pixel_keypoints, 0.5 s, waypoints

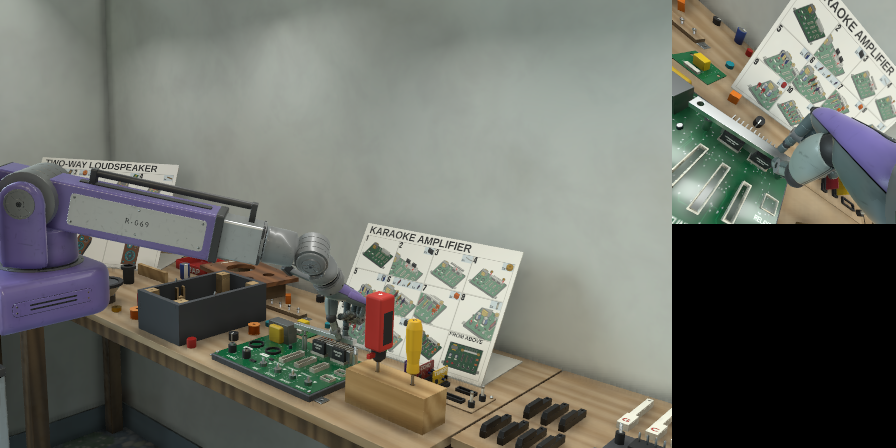R 14 237 1613, -3 98 21, 68 -13 72, 0, tips 16 38 122, 17 61 122, 7 32 70, -8 28 64, -17 30 56. Base. Camera 646, 3 -98 -21

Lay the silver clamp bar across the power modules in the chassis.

R508584498504665498510662498t503519491i502483495m500500500r499500499l501500501 B500501500
